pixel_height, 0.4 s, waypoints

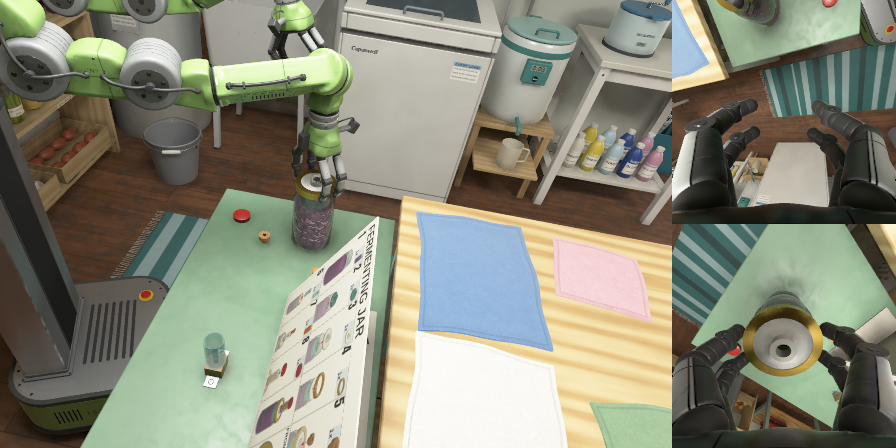R 27 626 836, 0 100 0, 57 0 -82, 82, tips 19 -51 147, 18 47 147, -18 48 147, -18 -50 147. L -31 473 1064, 24 97 -6, -89 24 40, 60, tips 18 38 147, 18 -37 146, -18 -37 146, -18 37 146. Base. Camera 802, 7 66 74, 99 -11 0

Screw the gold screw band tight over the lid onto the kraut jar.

R314186164500500500479t500534495i500452487m500452487r500551487 L300068329500500500501i500500500m500500500r500500500 B500500500
